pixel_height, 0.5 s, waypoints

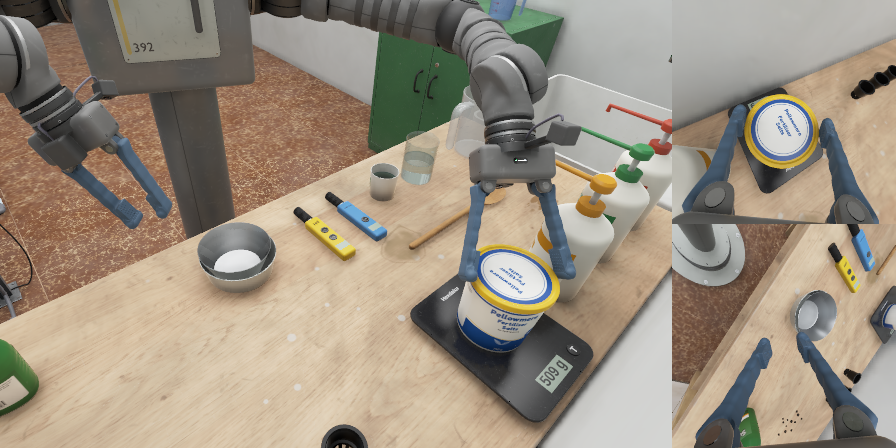R -268 409 483, 43 90 -1, 90 -43 -2, 40. L 252 392 367, 5 71 -71, -100 0 -7, 115. Camera 529, 3 66 75, 100 -4 0

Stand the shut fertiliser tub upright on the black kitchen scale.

R145210120 L514265140500500500509
